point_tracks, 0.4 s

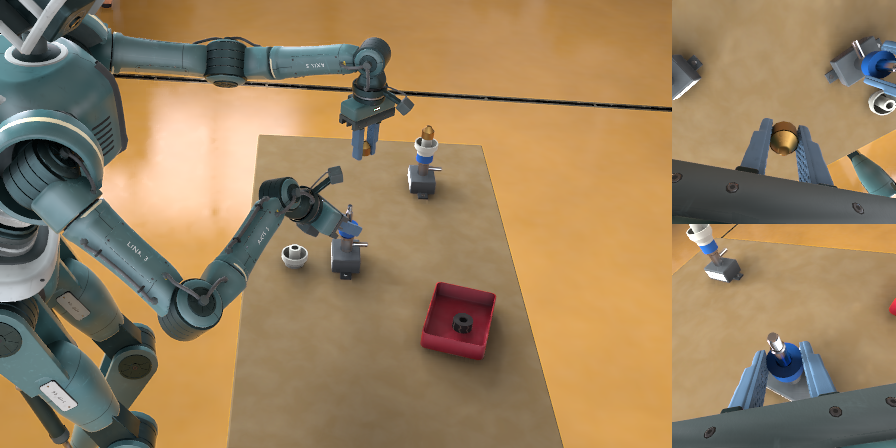R 24 1 1886, 60 25 76, 59 50 -63, 35. L 57 -150 1958, -6 82 57, -74 35 -57, 26. Base. Camera 1997, 6 -82 -57
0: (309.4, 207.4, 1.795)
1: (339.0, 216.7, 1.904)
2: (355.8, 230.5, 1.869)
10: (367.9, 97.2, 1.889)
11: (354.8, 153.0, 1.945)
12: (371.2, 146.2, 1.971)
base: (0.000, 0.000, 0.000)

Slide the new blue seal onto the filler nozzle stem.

0: (310.2, 212.4, 1.804)
1: (340.3, 223.4, 1.910)
2: (354.3, 235.1, 1.881)
10: (368.5, 97.4, 1.890)
11: (360.0, 151.3, 1.953)
12: (367.2, 148.3, 1.965)
